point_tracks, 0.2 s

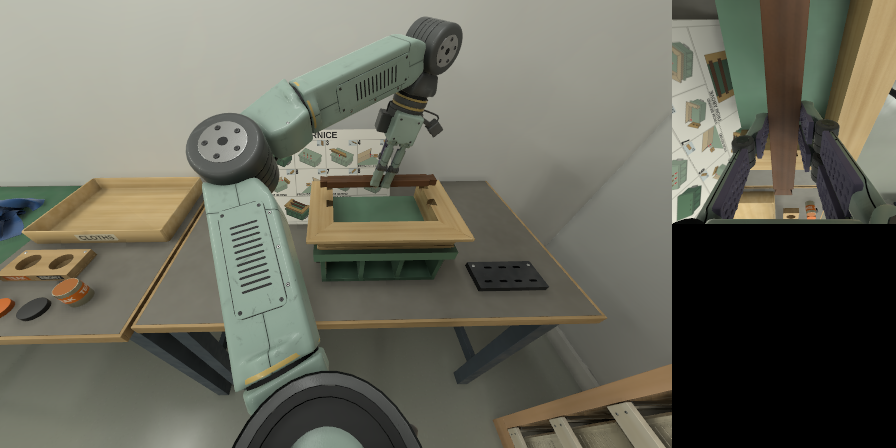R 104 -114 543, -21 72 66, 3 68 -73, 29. Base. Camera 1352, 0 -72 -69
0: (399.8, 122.3, 0.464)
1: (377.7, 168.7, 0.561)
2: (381.2, 179.8, 0.525)
base: (0.000, 0.000, 0.000)

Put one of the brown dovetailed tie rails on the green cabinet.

0: (399.5, 122.0, 0.503)
1: (379.7, 167.8, 0.591)
2: (381.0, 172.1, 0.576)
